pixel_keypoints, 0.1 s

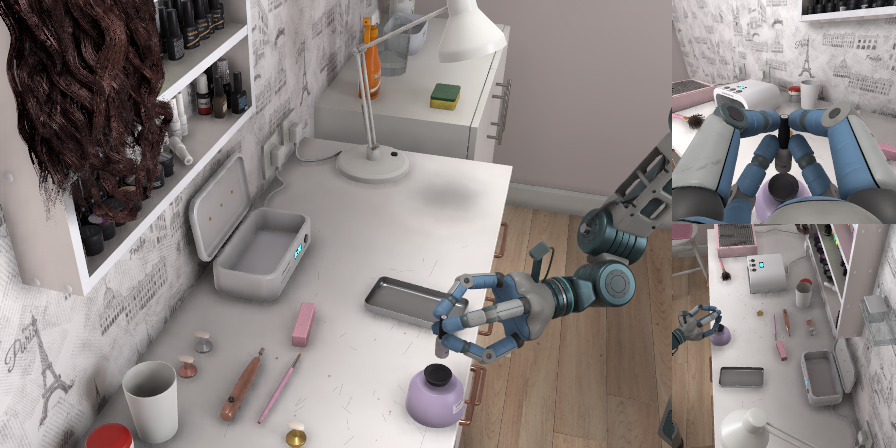R 159 144 1078, -94 20 -29, -24 23 94, 18, tips 0 -18 157, 19 0 157, 0 19 157, -20 0 157. Camera 1612, 1 -84 -54

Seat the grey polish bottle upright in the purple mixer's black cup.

R682635510613663516607666502t500506497i491500496m501490496r507500497
